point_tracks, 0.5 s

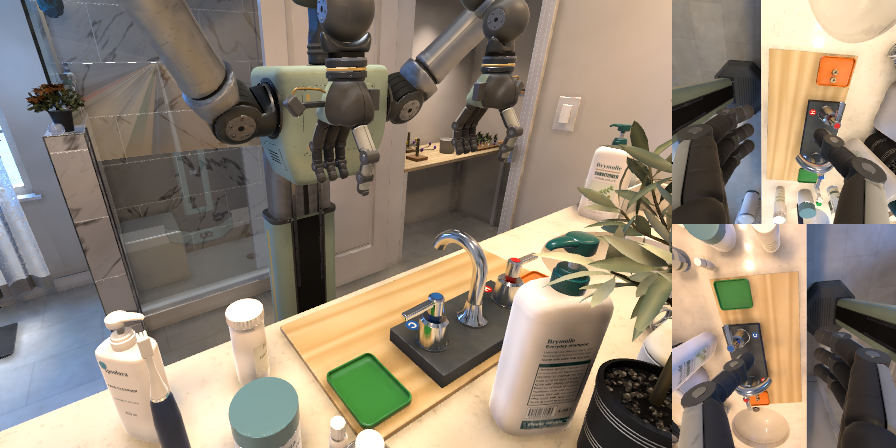R 17 -76 572, 2 91 41, -53 -34 77, 69, tips 0 -44 145, 23 43 147, 0 43 147, -23 43 147. L 308 -154 733, 2 91 42, 53 35 -77, 70, tips 0 44 145, 23 -42 147, 0 -43 147, -23 -43 146. Base. Camera 467, -1 -91 -41
0: (345.5, 98.1, 0.522)
1: (362.1, 183.4, 0.537)
2: (331.4, 170.1, 0.606)
3: (0.000, -0.044, 0.145)
4: (0.023, 0.043, 0.147)
5: (0.000, 0.043, 0.147)
6: (-0.023, 0.043, 0.147)
10: (493.3, 87.0, 0.683)
11: (502.7, 153.0, 0.699)
12: (465.7, 144.9, 0.768)
13: (0.000, 0.044, 0.145)
14: (0.023, -0.042, 0.147)
15: (0.000, -0.043, 0.147)
16: (-0.023, -0.043, 0.146)
base: (0.000, 0.000, 0.000)

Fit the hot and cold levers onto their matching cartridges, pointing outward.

done
